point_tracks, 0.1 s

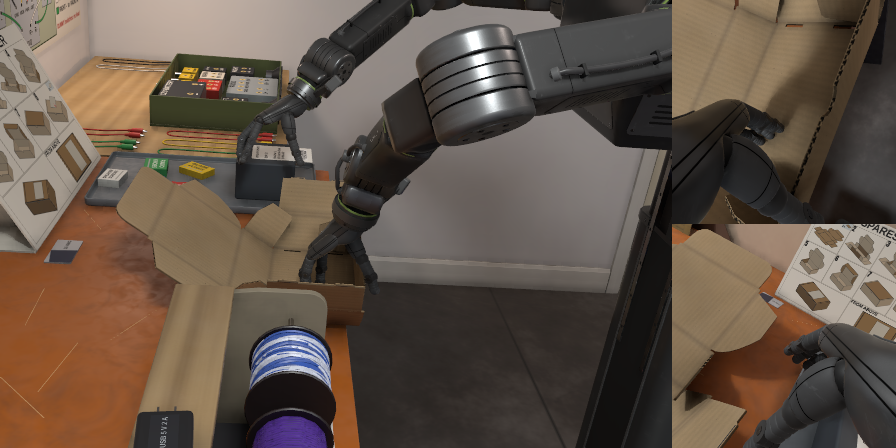R -111 -112 1281, -5 100 6, -97 -4 -22, 81, tips 13 -10 103, 18 89 104, 4 90 106, -11 90 102, -24 88 86. L 12 93 1070, 22 94 25, 85 -6 -52, 81, tips 13 8 103, 18 -88 105, 3 -91 105, -11 -91 102, -24 -87 86. Base. Camera 563, 9 -90 -42
0: (273.8, 88.5, 1.274)
1: (299.3, 160.0, 1.292)
2: (241.6, 156.8, 1.270)
3: (0.013, -0.010, 0.103)
4: (0.018, 0.089, 0.104)
5: (0.004, 0.090, 0.106)
6: (-0.011, 0.090, 0.102)
7: (-0.024, 0.088, 0.086)
10: (325.3, 208.2, 1.040)
11: (374.2, 286.7, 1.043)
12: (314.5, 287.5, 1.096)
13: (0.013, 0.008, 0.103)
14: (0.018, -0.088, 0.105)
15: (0.003, -0.091, 0.105)
16: (-0.011, -0.091, 0.102)
17: (-0.024, -0.087, 0.086)
base: (0.000, 0.000, 0.000)

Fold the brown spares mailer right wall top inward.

0: (269.2, 113.4, 1.284)
1: (291.9, 185.1, 1.296)
2: (234.1, 179.7, 1.278)
3: (0.013, -0.010, 0.104)
4: (0.019, 0.089, 0.104)
7: (-0.023, 0.087, 0.086)
10: (323.1, 214.8, 1.044)
11: (374.0, 291.7, 1.045)
12: (315.1, 294.2, 1.099)
13: (0.011, 0.006, 0.103)
14: (0.018, -0.089, 0.104)
15: (0.004, -0.109, 0.100)
17: (-0.023, -0.087, 0.086)
